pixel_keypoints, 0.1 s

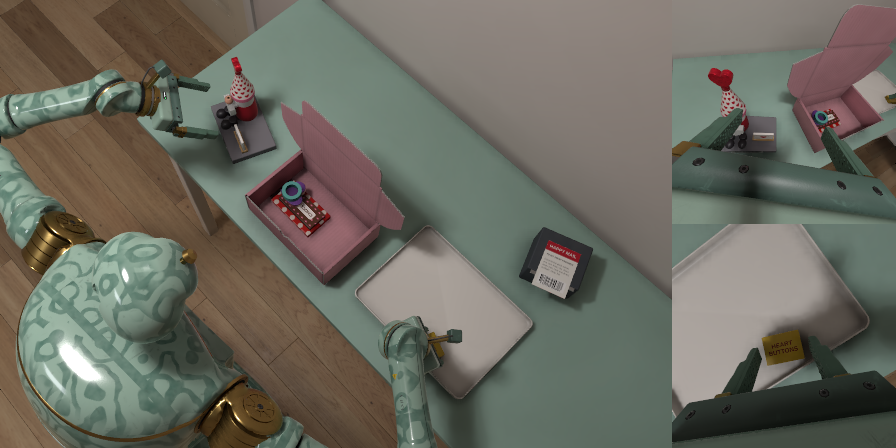R 204 265 1406, 38 20 91, 38 86 -34, 66. L -275 -244 1397, 79 5 61, 22 91 -36, 110. Base. Camera 1439, 1 -38 -93

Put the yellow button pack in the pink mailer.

R579680511585655510602710510 L318316500 B500500500
